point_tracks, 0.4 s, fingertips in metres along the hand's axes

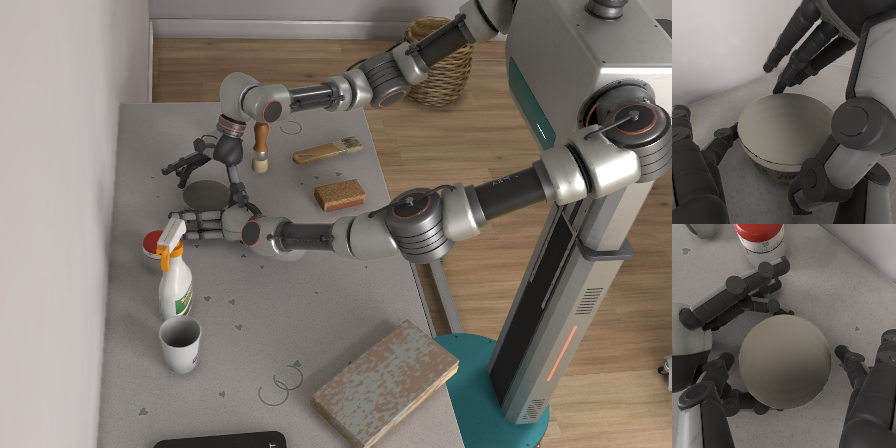R -278 -62 1676, -36 89 28, -83 -44 33, 118, tips 0 -69 145, 23 102 129, 0 67 147, -23 97 134. L -275 -40 1683, -74 -31 59, 67 -40 63, 95, tips 0 61 146, 23 -100 131, 0 -51 147, -23 -101 131. Base. Camera 1193, 10 -71 -69
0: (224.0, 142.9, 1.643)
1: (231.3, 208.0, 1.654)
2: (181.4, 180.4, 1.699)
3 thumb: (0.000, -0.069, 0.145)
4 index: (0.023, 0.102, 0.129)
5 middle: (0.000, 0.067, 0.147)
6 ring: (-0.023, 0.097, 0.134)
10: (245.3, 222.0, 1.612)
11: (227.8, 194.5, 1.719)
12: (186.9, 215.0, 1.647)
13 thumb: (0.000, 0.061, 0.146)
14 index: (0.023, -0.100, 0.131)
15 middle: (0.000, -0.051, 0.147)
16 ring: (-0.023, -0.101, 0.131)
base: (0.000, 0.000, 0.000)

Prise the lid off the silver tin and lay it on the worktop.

0: (224.0, 142.9, 1.643)
1: (225.8, 204.9, 1.659)
2: (186.7, 183.3, 1.694)
3 thumb: (0.000, -0.057, 0.145)
5 middle: (0.000, 0.063, 0.147)
6 ring: (-0.023, 0.102, 0.129)
10: (245.3, 221.9, 1.612)
11: (224.8, 196.1, 1.714)
12: (190.1, 213.4, 1.652)
13 thumb: (0.000, 0.030, 0.145)
14 index: (0.023, -0.090, 0.139)
15 middle: (0.000, -0.009, 0.139)
16 ring: (-0.023, -0.090, 0.139)
